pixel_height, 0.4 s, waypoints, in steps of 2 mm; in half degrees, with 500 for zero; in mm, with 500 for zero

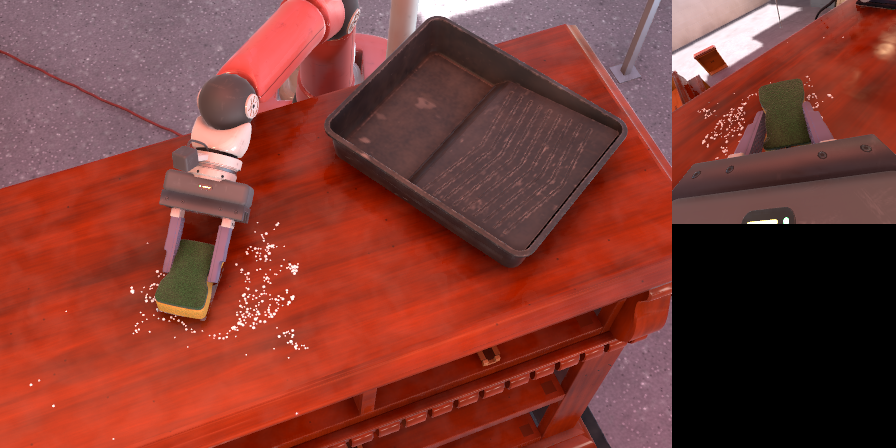R -162 1164 644, -19 46 -86, -98 0 22, 49. Camera 2186, 2 85 52, 100 -2 0

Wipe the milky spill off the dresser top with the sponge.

R140257511500500500497
